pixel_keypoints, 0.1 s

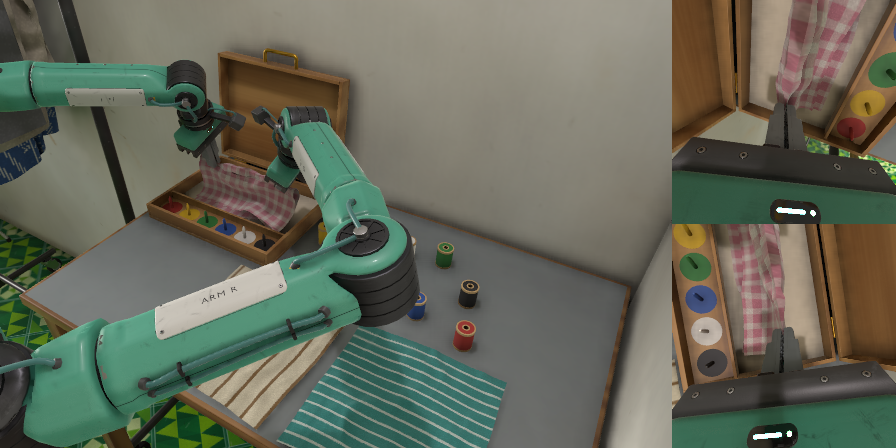R -107 -81 1054, -26 38 89, 49 -74 46, 2. L -267 -139 1130, 4 55 83, -49 74 -47, 2. Base. Camera 676, 0 -79 -61

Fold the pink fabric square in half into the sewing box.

R462401515447448514454434516 L368352512378413513385400515 B500500500
